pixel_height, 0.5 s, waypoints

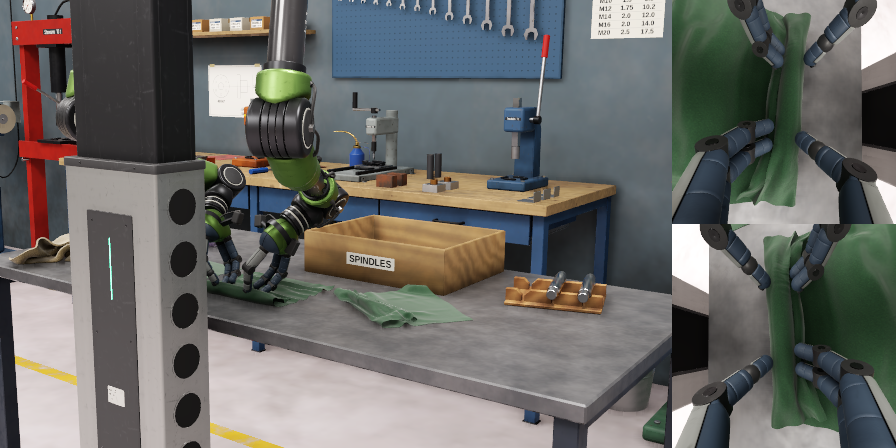R -164 426 1691, -46 89 10, 58 22 78, 23, tips 0 -21 146, 12 20 146, -12 19 146. L -243 426 1755, 22 89 -41, -59 -21 -78, 23, tips 0 21 145, 12 -19 147, -12 -20 147. Base. Camera 458, 0 17 99, 100 0 0

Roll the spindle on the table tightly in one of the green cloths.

R253286029497500503499t500499499i500500500m500500500 L219279029497500502500t500500500i500500500m500500500 B500500500
